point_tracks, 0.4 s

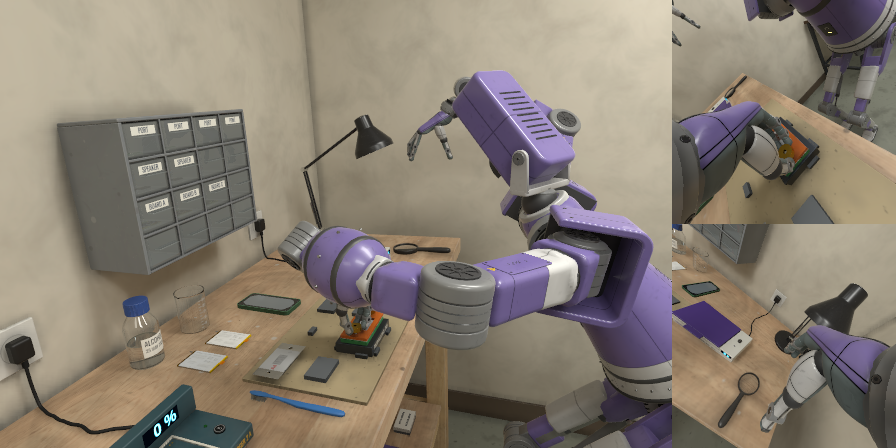R 294 -210 1380, 8 96 26, -96 0 30, 96, tips 15 -12 123, 21 106 124, 4 106 125, -13 107 122. L 36 203 884, 7 96 27, -65 25 -72, 18, tips 15 -32 123, 25 -64 125, 5 -64 125, -10 -43 55. Base. Camera 497, -8 -96 -26
0: (428.5, 115.9, 1.348)
1: (448.6, 154.7, 1.363)
2: (410.6, 156.2, 1.397)
3: (0.015, -0.012, 0.123)
4: (0.021, 0.106, 0.124)
5: (0.004, 0.106, 0.125)
6: (-0.013, 0.107, 0.122)
10: (349.7, 268.4, 0.852)
11: (347.4, 328.6, 0.870)
12: (359.0, 320.9, 0.897)
13: (0.015, -0.032, 0.123)
14: (0.025, -0.064, 0.125)
15: (0.005, -0.064, 0.125)
16: (-0.010, -0.043, 0.055)
base: (0.000, 0.000, 0.000)

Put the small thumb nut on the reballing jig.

0: (428.4, 116.0, 1.348)
1: (448.5, 154.7, 1.363)
2: (410.6, 156.3, 1.397)
10: (348.6, 268.4, 0.854)
11: (347.1, 325.0, 0.885)
12: (358.3, 324.2, 0.885)
13: (0.015, -0.039, 0.121)
14: (0.023, -0.058, 0.123)
15: (0.006, -0.060, 0.123)
16: (-0.010, -0.043, 0.056)
